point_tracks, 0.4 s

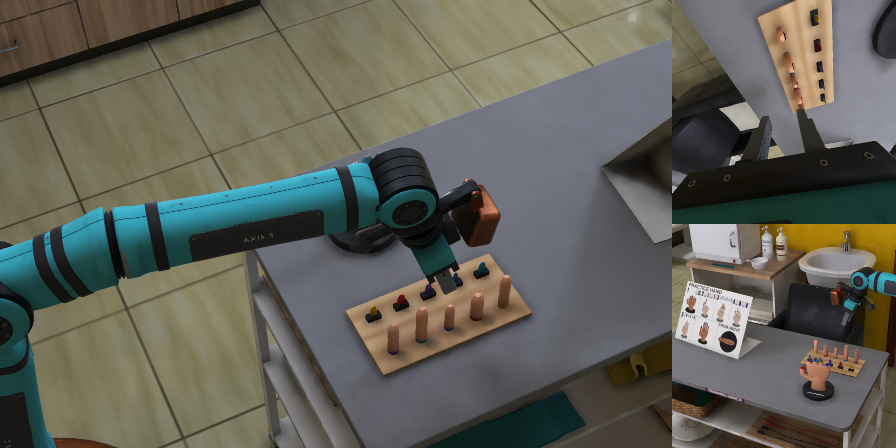R 154 73 1629, 31 53 78, -34 -71 62, 35. Camera 1480, -4 -66 -75
0: (419.9, 229.2, 1.535)
1: (448.4, 287.2, 1.612)
2: (433.3, 259.1, 1.646)

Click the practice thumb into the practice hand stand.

0: (450.3, 237.4, 1.632)
1: (486.3, 283.8, 1.710)
2: (468.1, 258.8, 1.743)
